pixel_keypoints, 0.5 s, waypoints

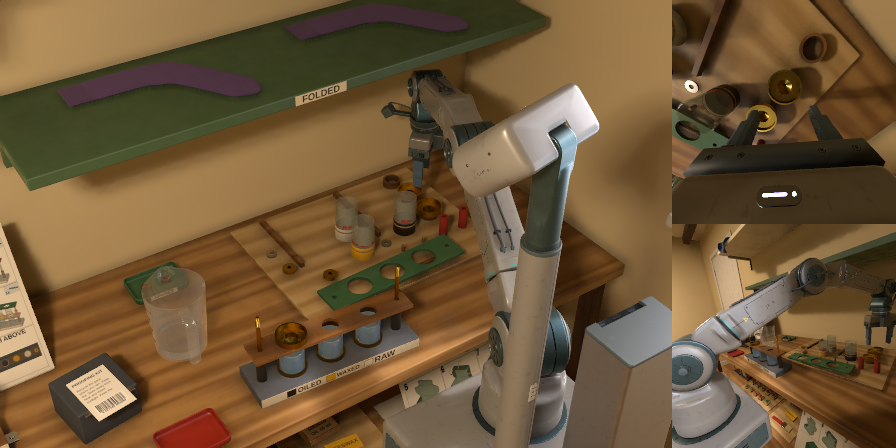R 197 -119 2213, 0 80 60, 28 -57 77, 72. Base. Camera 1328, -1 -80 -60

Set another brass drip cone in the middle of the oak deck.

R575367511568449511578417511
